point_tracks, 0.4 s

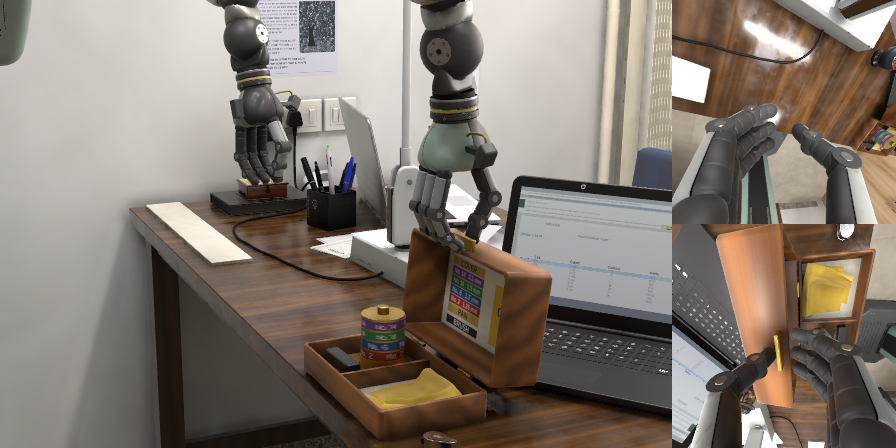R 157 12 1296, 7 96 27, -92 17 -36, 16, tips 0 -18 145, 23 16 146, 0 15 146, -23 17 146. L -112 -87 1748, 18 98 4, 65 -8 -76, 18, tips 0 18 145, 23 -17 147, 0 -17 147, -23 -17 147. Base. Camera 529, 0 -97 -24
0: (454.6, 139.1, 1.264)
1: (470.9, 229.6, 1.303)
2: (446.2, 234.6, 1.290)
3: (0.000, -0.018, 0.145)
4: (0.023, 0.016, 0.146)
5: (0.000, 0.015, 0.146)
6: (-0.023, 0.017, 0.146)
10: (257.0, 103.0, 1.743)
11: (276.3, 171.1, 1.734)
12: (263.1, 173.7, 1.763)
13: (0.000, 0.018, 0.145)
14: (0.023, -0.017, 0.147)
15: (0.000, -0.017, 0.147)
16: (-0.023, -0.017, 0.147)
base: (0.000, 0.000, 0.000)

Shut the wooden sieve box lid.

0: (405.6, 145.6, 1.237)
1: (435.4, 231.8, 1.281)
2: (421.8, 237.8, 1.275)
3: (0.000, -0.008, 0.141)
4: (0.023, 0.011, 0.145)
5: (0.000, 0.010, 0.145)
6: (-0.023, 0.011, 0.145)
10: (256.7, 102.8, 1.743)
11: (276.0, 170.8, 1.734)
12: (262.7, 173.5, 1.762)
14: (0.023, -0.017, 0.146)
16: (-0.023, -0.017, 0.146)
base: (0.000, 0.000, 0.001)
